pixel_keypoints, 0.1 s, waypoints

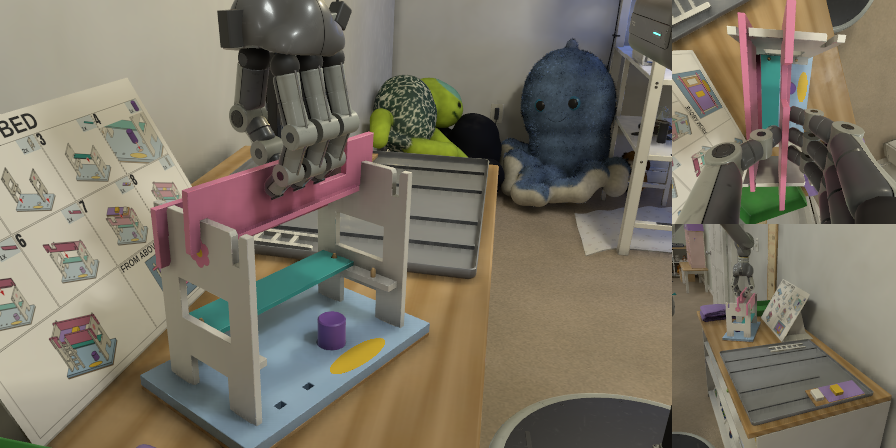R -48 -57 645, 3 93 36, 75 21 -62, 4, tips 0 -14 175, 30 12 178, 0 13 177, -30 13 178. Base. Camera 429, 1 -92 -39

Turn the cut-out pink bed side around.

R443227499443411497457416501t500512495i500493497m500495498r500493498 B500500500
